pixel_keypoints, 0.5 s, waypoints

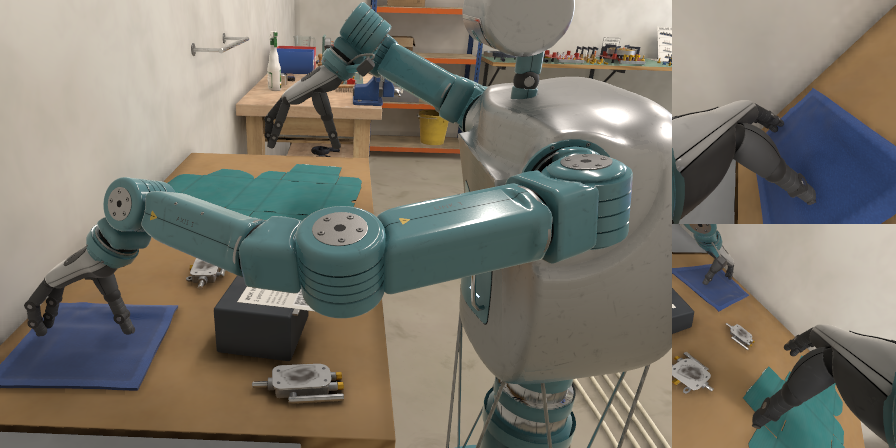R -59 -150 989, -2 92 40, -100 -3 1, 96, tips 15 -12 123, 21 106 124, 4 106 125. L -357 144 772, -4 92 40, 100 5 0, 96, tips 15 12 123, 21 -106 124, 4 -106 125. Base. Camera 1331, 2 -92 -40

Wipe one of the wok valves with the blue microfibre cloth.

R467276500 L241553510293666509213661509 B500500500
